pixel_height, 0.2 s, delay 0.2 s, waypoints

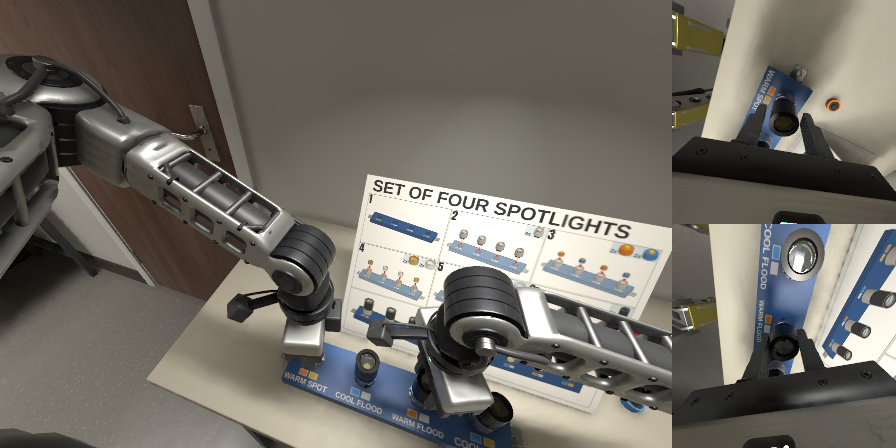R 133 436 135, -1 100 0, -8 0 100, 36. L -37 435 193, 0 100 0, 7 0 100, 48. Base. Camera 508, 0 67 74, 100 0 0

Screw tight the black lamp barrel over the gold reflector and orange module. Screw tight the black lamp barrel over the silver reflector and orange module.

R427383073500455500513 L312343073500410500500 B500500501
